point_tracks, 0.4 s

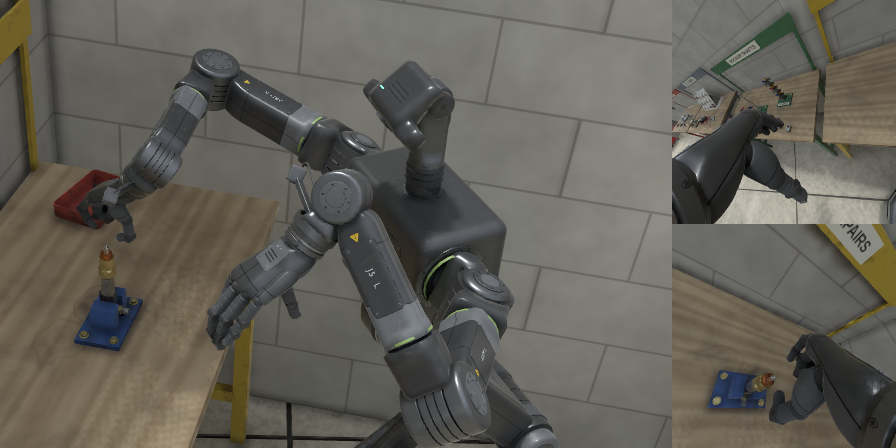R -429 21 1907, -10 81 58, -87 -35 35, 32, tips 15 15 108, 16 79 109, 6 44 70, -10 41 62, -22 40 55. L -110 132 1389, -9 81 58, 90 -19 40, 96, tips 15 12 123, 21 -106 124, 4 -106 125, -13 -107 122, -28 -104 102. Base. Camera 1381, 10 -81 -58
0: (103.8, 180.9, 1.837)
1: (117.0, 239.3, 1.897)
2: (95.1, 229.4, 1.916)
3: (0.015, 0.015, 0.108)
4: (0.016, 0.079, 0.109)
5: (0.006, 0.044, 0.070)
6: (-0.010, 0.041, 0.062)
7: (-0.022, 0.040, 0.055)
10: (258.7, 250.2, 1.319)
11: (293.2, 310.3, 1.412)
12: (214.3, 329.3, 1.366)
13: (0.015, 0.012, 0.123)
14: (0.021, -0.106, 0.124)
15: (0.004, -0.106, 0.125)
16: (-0.013, -0.107, 0.122)
17: (-0.028, -0.104, 0.102)
base: (0.000, 0.000, 0.000)

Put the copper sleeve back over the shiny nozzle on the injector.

0: (138.0, 148.0, 1.812)
1: (150.6, 208.2, 1.872)
2: (127.7, 198.3, 1.891)
3: (0.015, 0.014, 0.108)
4: (0.015, 0.080, 0.109)
5: (0.006, 0.044, 0.074)
6: (-0.010, 0.040, 0.065)
7: (-0.022, 0.039, 0.059)
10: (258.9, 250.4, 1.319)
11: (293.4, 310.4, 1.412)
12: (214.4, 329.4, 1.366)
